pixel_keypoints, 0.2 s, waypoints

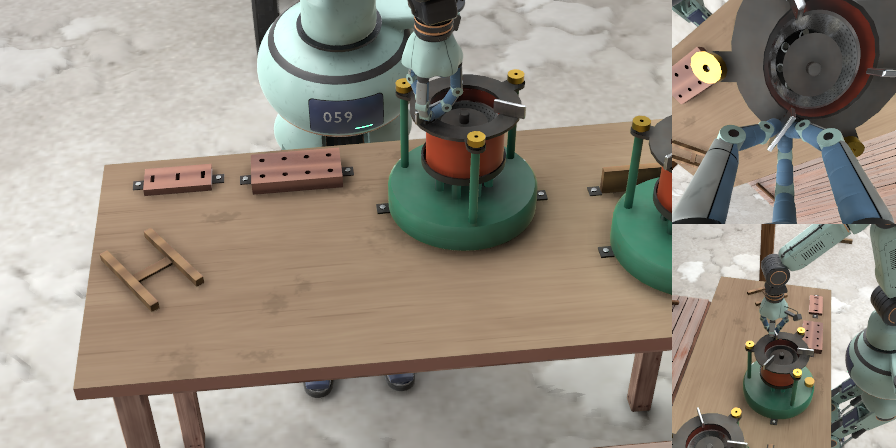R 153 -184 1801, 3 73 68, 58 54 -61, 1, tips 0 -11 146, 5 5 145, -6 5 145. Base. Camera 1289, -5 -75 -66

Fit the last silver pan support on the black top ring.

R595240502587325504600340500t500520488i478486482m522486482
